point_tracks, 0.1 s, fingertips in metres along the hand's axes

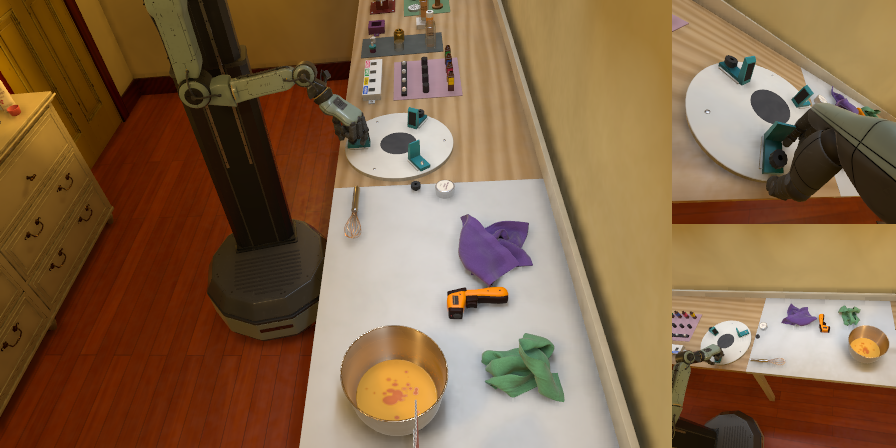R 52 -283 1769, 14 69 71, 87 26 -42, 37, tips 19 18 149, 19 95 150, 8 53 89, -14 48 79. Base. Camera 1074, -14 -70 -70
0: (346.4, 106.3, 1.684)
1: (343.4, 135.5, 1.781)
2: (358.6, 138.8, 1.757)
3 thumb: (0.019, 0.018, 0.149)
4 index: (0.019, 0.095, 0.150)
5 middle: (0.008, 0.053, 0.089)
6 ring: (-0.014, 0.048, 0.079)
base: (0.000, 0.000, 0.000)

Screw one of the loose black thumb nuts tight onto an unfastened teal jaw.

0: (346.9, 105.8, 1.686)
1: (342.6, 134.6, 1.785)
2: (360.0, 138.8, 1.756)
3 thumb: (0.019, 0.010, 0.149)
4 index: (0.021, 0.102, 0.150)
